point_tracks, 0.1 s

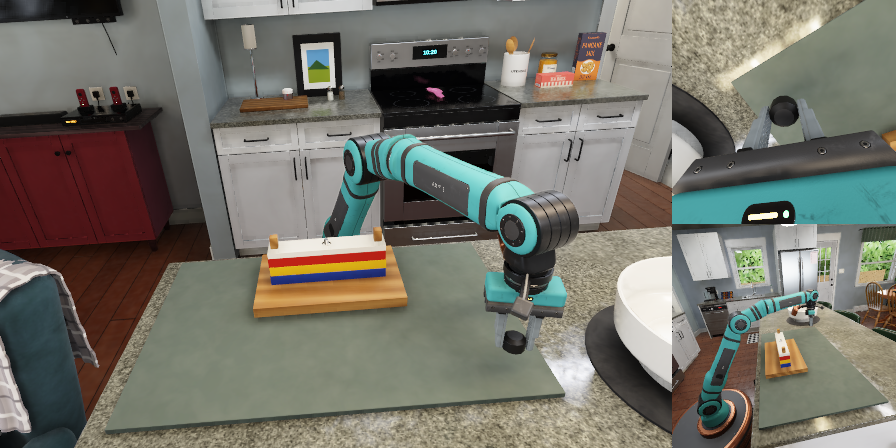R 299 194 724, 6 87 48, -98 -5 21, 36. Base. Camera 610, -5 -88 -48
0: (524.4, 280.8, 0.666)
1: (531.3, 340.6, 0.718)
2: (495.5, 337.0, 0.730)
base: (0.000, 0.000, 0.000)

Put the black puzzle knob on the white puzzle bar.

0: (479.5, 253.8, 0.701)
1: (487.4, 312.5, 0.754)
2: (456.8, 309.6, 0.764)
